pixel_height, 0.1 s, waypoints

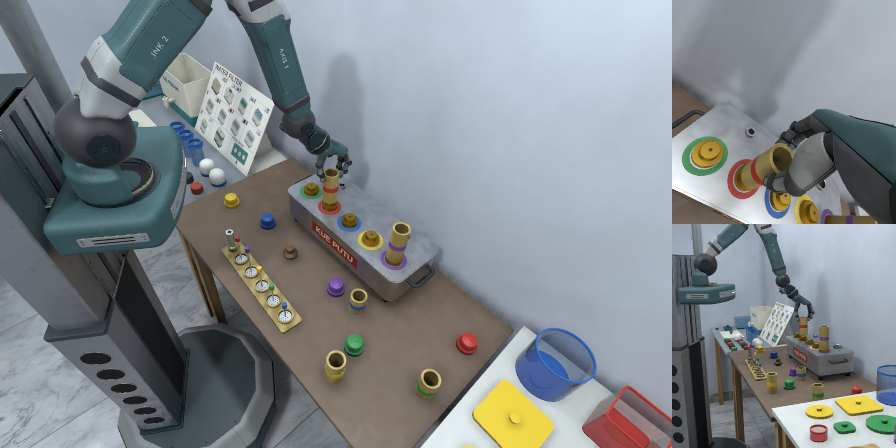R 25 654 826, 0 100 -1, 82 1 57, 38, tips 15 18 124, 24 71 125, 7 72 125. Camera 900, 4 72 69, 100 -6 0

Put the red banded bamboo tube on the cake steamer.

R330177232500500500486t501513498i499493498m500494498
